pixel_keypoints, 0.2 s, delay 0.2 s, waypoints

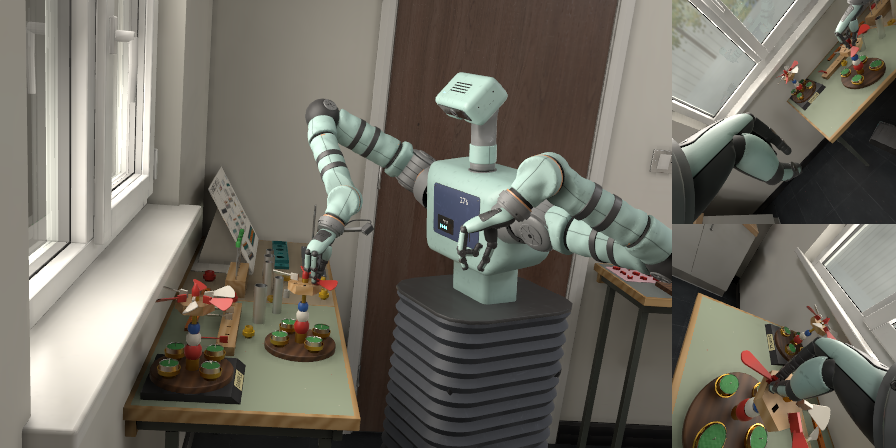R -48 127 1635, -11 97 20, -61 9 -79, 0, tips 13 33 105, 14 46 106, 5 38 54. L 251 74 1278, -10 97 23, 100 9 4, 7, tips 13 -25 105, 13 -54 106, 5 -37 62. Base. Camera 689, 9 -97 -23

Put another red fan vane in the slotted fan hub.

R484505498481580498475581499t500508498i501491497m500499501 L645463500641560500629558500t500500500i500500500m500500499 B500500501
